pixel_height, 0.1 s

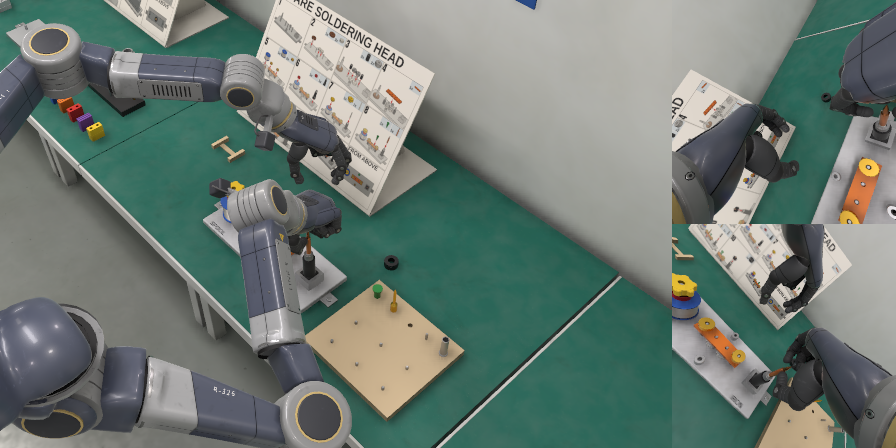R -48 977 841, 8 100 4, 53 -8 84, 7, tips 17 31 107, 18 63 108, 7 44 74, -10 40 65, -21 39 59. L -37 963 979, 0 100 0, -99 0 -11, 48, tips 15 -15 124, 24 -78 125, 6 -78 125, -10 -40 66, -21 -39 60. Base. Camera 1097, 0 74 67, 100 0 0

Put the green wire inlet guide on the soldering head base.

R308230141500500500499t500500500i500501500m500500500r500500501l500500500 L317176133500500500501t500500500i500500500m499500500r500500500l500500500 B500500500
